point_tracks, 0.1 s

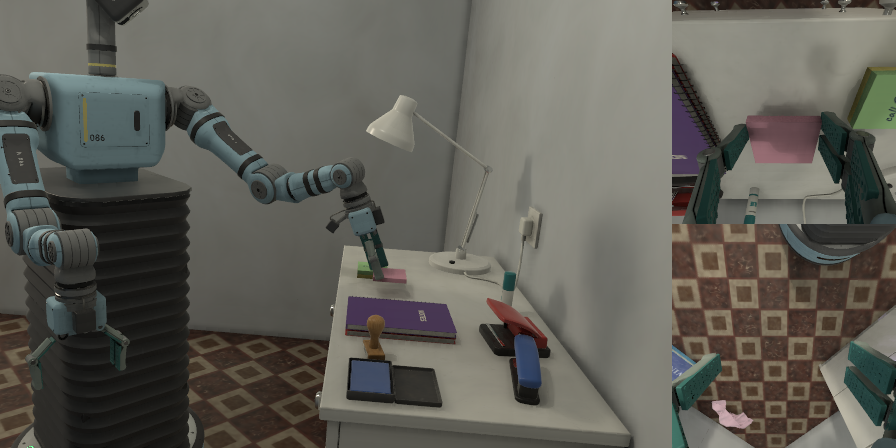R -446 265 977, -7 97 23, 74 -11 66, 120. L 97 101 1303, 31 93 19, 6 -22 97, 75. Camera 1211, 6 -97 -23
0: (75.8, 310.6, 0.949)
1: (34.6, 387.2, 0.931)
2: (118.8, 364.1, 1.023)
10: (361.5, 218.2, 1.280)
11: (376.8, 260.7, 1.349)
12: (377.2, 272.7, 1.257)

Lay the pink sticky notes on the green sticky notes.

0: (75.9, 310.3, 0.950)
1: (34.6, 386.9, 0.931)
2: (118.8, 363.9, 1.023)
10: (356.6, 213.5, 1.330)
11: (371.0, 255.1, 1.395)
12: (371.0, 265.5, 1.311)
